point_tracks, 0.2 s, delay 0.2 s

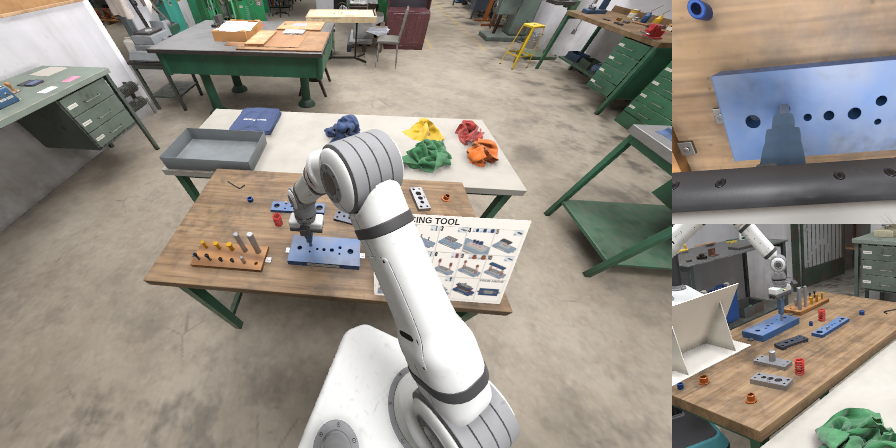R -99 56 838, 0 62 78, 100 7 -6, 0. Base. Camera 767, 0 -62 -78
0: (305.0, 217.3, 0.744)
1: (305.8, 237.7, 0.839)
2: (311.1, 238.1, 0.838)
base: (0.000, 0.000, 0.000)

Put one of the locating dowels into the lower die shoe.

0: (293.7, 217.3, 0.700)
1: (296.0, 238.4, 0.796)
2: (301.7, 238.8, 0.794)
